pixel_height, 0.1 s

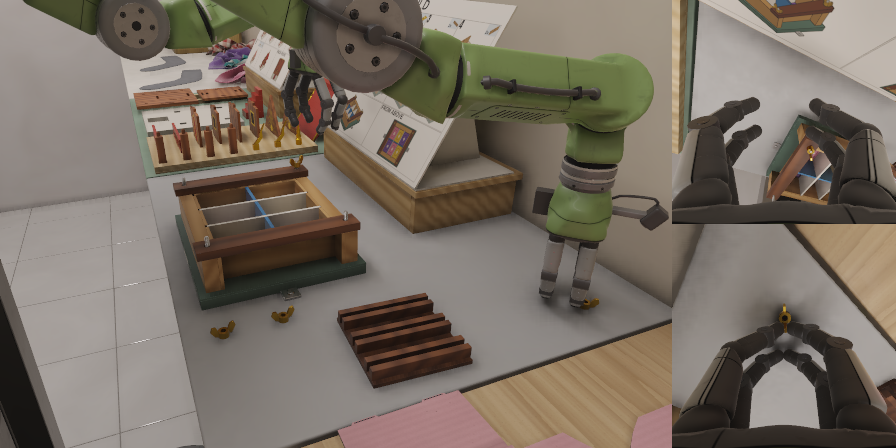R 295 389 571, 0 100 0, -44 0 -90, 1, tips 18 -6 147, 18 11 147, -18 6 147, -18 -8 147. L -43 271 963, 0 100 0, 70 0 -71, 54, tips 19 35 146, 18 -35 146, -18 -35 147, -18 35 146. Base. Camera 407, 0 45 89, 100 1 0

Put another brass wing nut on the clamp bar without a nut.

R562278033500501500499t500506497i500492497m500494497r500505497 L314120135500500500501t500500500i500500500m500499500r500500500 B500500500
